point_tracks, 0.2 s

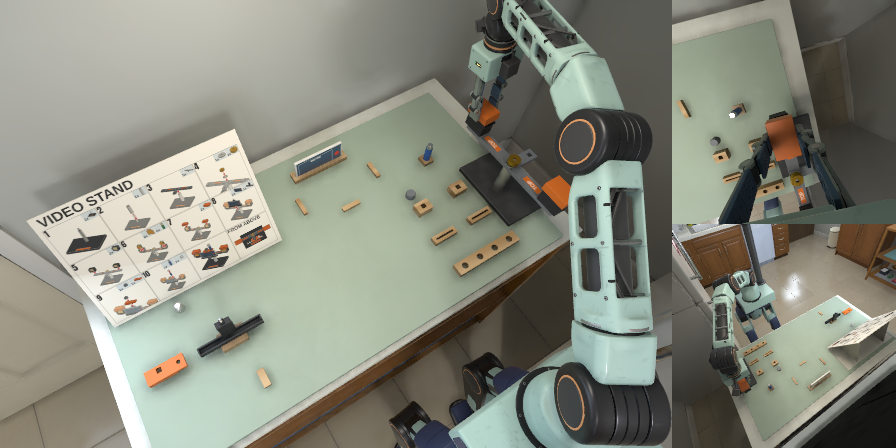R 352 -277 1039, 13 48 87, 86 -49 15, 40. Base. Camera 987, 0 -47 -88
0: (493.1, 65.8, 0.935)
1: (473.4, 111.7, 1.035)
2: (493.8, 100.3, 1.044)
base: (0.000, 0.000, 0.000)

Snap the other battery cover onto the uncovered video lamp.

0: (499.1, 66.6, 0.936)
1: (476.5, 111.1, 1.036)
2: (493.3, 102.6, 1.046)
